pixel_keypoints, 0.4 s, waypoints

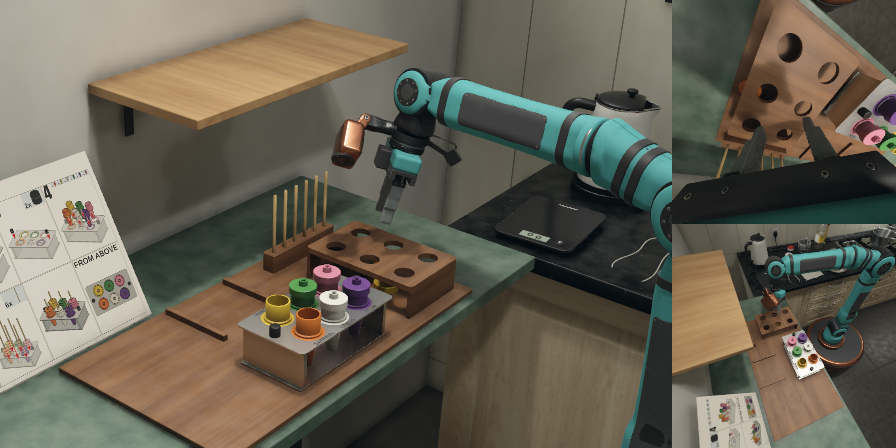R 87 -23 2002, -29 90 32, 8 35 -93, 51. Camera 1885, 4 -90 -43

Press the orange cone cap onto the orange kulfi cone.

R594385568558465551587483558
